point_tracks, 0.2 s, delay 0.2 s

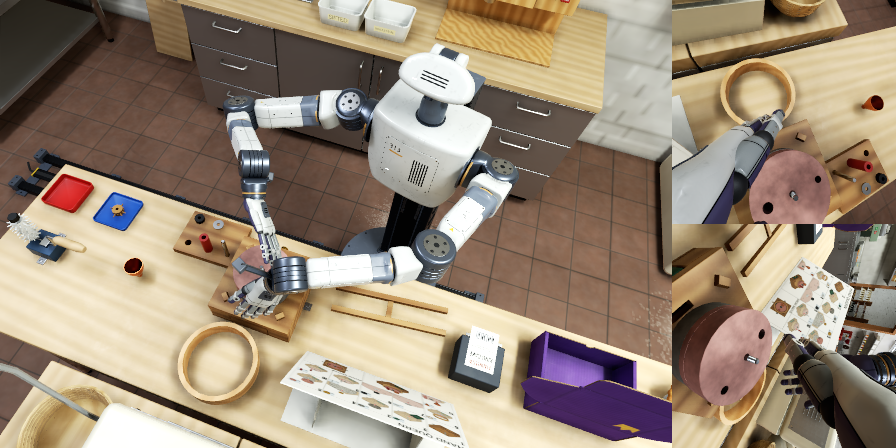R -235 65 1172, -59 78 22, 77 62 -12, 29, tips 55 104 74, 27 143 97, 4 153 102, -18 145 98, -40 123 85. L -204 128 1129, -28 -35 89, 40 -89 -22, 29, tips 56 -104 74, 26 -144 97, 4 -152 102, -17 -145 98, -40 -122 85. Base. Camera 2134, 4 -52 -85
0: (270.0, 211.9, 1.146)
1: (236.9, 242.2, 1.175)
2: (251.2, 254.2, 1.169)
3: (0.055, 0.104, 0.074)
4: (0.027, 0.143, 0.097)
5: (0.004, 0.153, 0.102)
6: (-0.018, 0.145, 0.098)
7: (-0.040, 0.123, 0.085)
10: (259.3, 298.3, 1.021)
11: (256.5, 265.9, 1.123)
12: (249.4, 282.9, 1.134)
13: (0.056, -0.104, 0.074)
14: (0.026, -0.144, 0.097)
15: (0.004, -0.152, 0.102)
16: (-0.017, -0.145, 0.098)
17: (-0.040, -0.122, 0.085)
base: (0.000, 0.000, 0.000)

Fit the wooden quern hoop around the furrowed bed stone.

0: (259.8, 219.5, 1.123)
1: (234.7, 248.9, 1.182)
2: (245.1, 261.8, 1.160)
3: (0.055, 0.104, 0.075)
4: (0.027, 0.143, 0.096)
5: (0.004, 0.154, 0.102)
10: (266.4, 313.7, 1.027)
11: (252.5, 281.0, 1.121)
12: (246.7, 298.8, 1.130)
13: (0.056, -0.103, 0.075)
15: (0.004, -0.154, 0.101)
